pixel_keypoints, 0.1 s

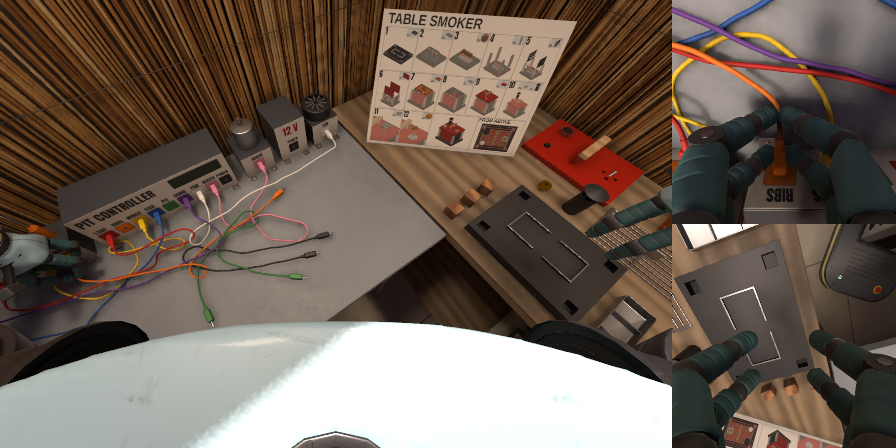R 421 18 359, 0 45 89, -95 27 -13, 40, tips 18 -28 131, 19 28 131, -19 28 131, -19 -29 131. L -559 96 515, -2 43 90, -83 50 -25, 0, tips 18 3 131, 19 -12 131, -19 -14 130, -19 7 130. Base. Head 0 63. Camera 543, 0 -45 -89

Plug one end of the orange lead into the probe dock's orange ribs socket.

R884447500801508501767526499i500500500m500500500r500499500 L166539499230570499240563499t500474479i500541466m500539470r500463468 B500500500
